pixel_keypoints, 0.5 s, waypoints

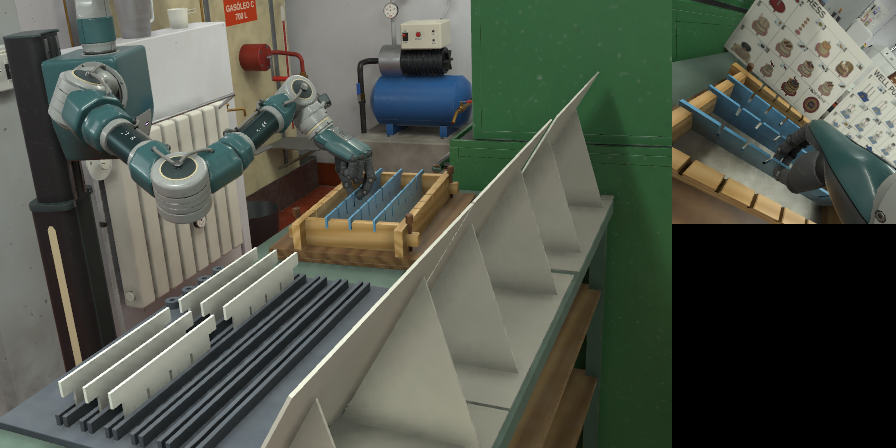R 42 -65 1578, 12 94 31, 92 2 -40, 3, tips 15 36 125, 24 54 126, 6 55 125, -10 43 56, -22 42 51. Base. Camera 551, -7 -94 -34

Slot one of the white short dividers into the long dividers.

R513363500512450501527450499t500498500i500506500m500505500r500497509l501497505
